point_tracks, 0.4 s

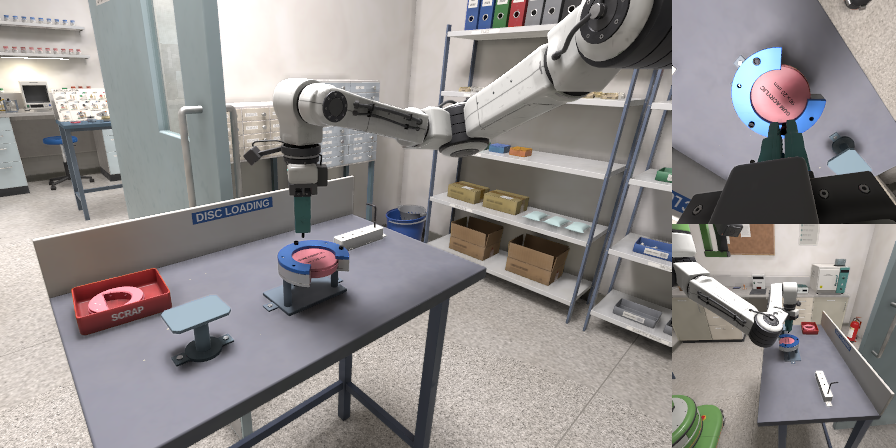R -64 1 745, -1 93 37, 14 36 -92, 8. Base. Camera 441, 2 -93 -36
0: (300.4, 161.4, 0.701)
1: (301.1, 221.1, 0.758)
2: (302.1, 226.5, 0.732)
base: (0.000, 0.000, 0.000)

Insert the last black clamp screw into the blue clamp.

0: (290.3, 179.6, 0.668)
1: (290.4, 241.5, 0.721)
2: (293.6, 245.8, 0.703)
